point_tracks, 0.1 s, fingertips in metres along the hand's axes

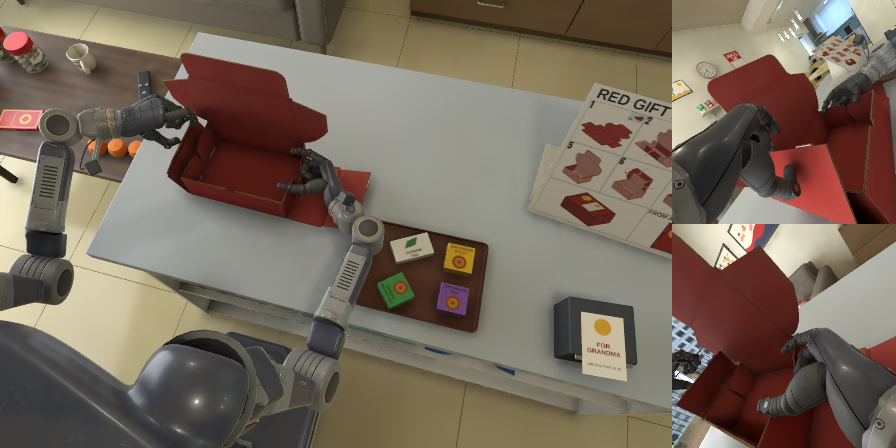R -101 -120 1014, -95 -18 27, 28 -89 36, 52, tips 23 1 125, 21 93 126, 6 44 73, -10 41 65, -21 40 58. L -319 -196 981, 61 14 78, -74 46 50, 31, tips 16 -16 108, 16 -79 108, 7 -44 75, -10 -40 66, -21 -39 60. Base. Camera 952, -4 -39 -92
0: (340.7, 177.8, 0.982)
1: (284.8, 183.0, 1.001)
2: (294.8, 155.9, 1.027)
3 thumb: (0.023, 0.001, 0.125)
4 index: (0.021, 0.093, 0.126)
5 middle: (0.006, 0.044, 0.073)
6 ring: (-0.010, 0.041, 0.065)
7 little: (-0.021, 0.040, 0.058)
10: (134.6, 114.2, 0.888)
11: (181.0, 138.8, 0.993)
12: (194.4, 125.8, 0.968)
13 thumb: (0.016, -0.016, 0.108)
14 index: (0.016, -0.079, 0.108)
15 middle: (0.007, -0.044, 0.075)
16 ring: (-0.010, -0.040, 0.066)
17 little: (-0.021, -0.039, 0.060)
base: (0.000, 0.000, 0.000)

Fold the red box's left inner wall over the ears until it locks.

0: (340.4, 180.4, 0.992)
1: (284.7, 185.9, 1.009)
2: (295.0, 158.5, 1.038)
3 thumb: (0.016, 0.000, 0.124)
4 index: (0.015, 0.093, 0.126)
5 middle: (0.006, 0.044, 0.072)
6 ring: (-0.010, 0.041, 0.064)
10: (112.5, 110.1, 0.902)
11: (162.1, 135.7, 1.004)
12: (174.4, 123.6, 0.976)
13 thumb: (0.016, -0.015, 0.108)
14 index: (0.015, -0.079, 0.108)
15 middle: (0.007, -0.044, 0.074)
17 little: (-0.021, -0.039, 0.059)
